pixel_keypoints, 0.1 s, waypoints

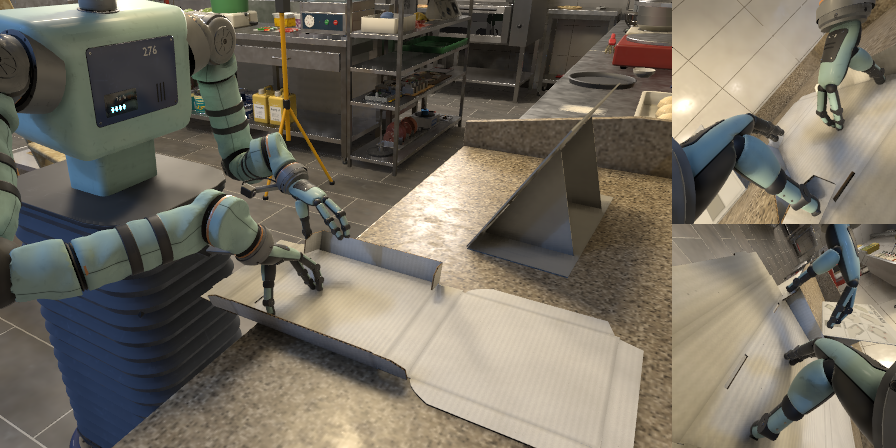R -70 122 876, 23 93 27, 68 -36 64, 81, tips 11 -12 102, 18 89 104, 3 90 105. L -21 23 969, 32 94 12, -62 11 78, 81, tips 13 12 103, 18 -88 104, 3 -89 105. Base. Camera 516, -1 -89 -45

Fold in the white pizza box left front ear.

R438518503437637508477598502t506508502i502497501m500501500 L484430494489526494525518496t500497501i500499500m500500500 B500500500
